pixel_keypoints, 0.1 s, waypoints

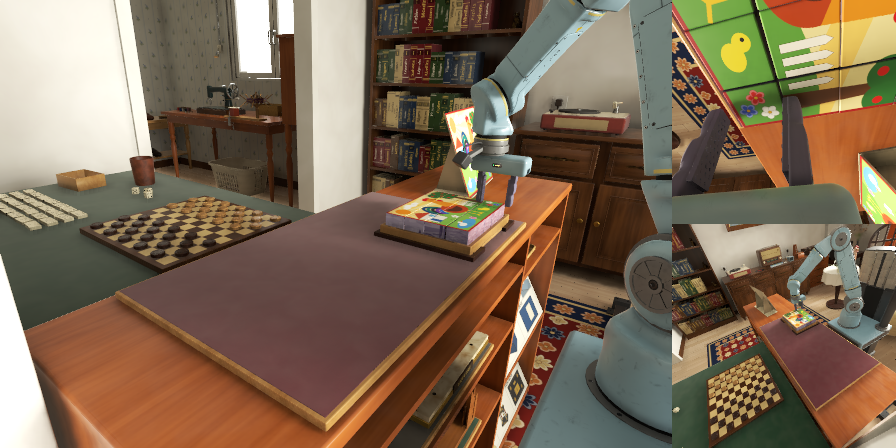R 302 -58 852, -1 94 34, -79 -22 57, 46. Base. Camera 309, 0 -94 -34

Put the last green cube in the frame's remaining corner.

R652367501660460501629451500 B500500500
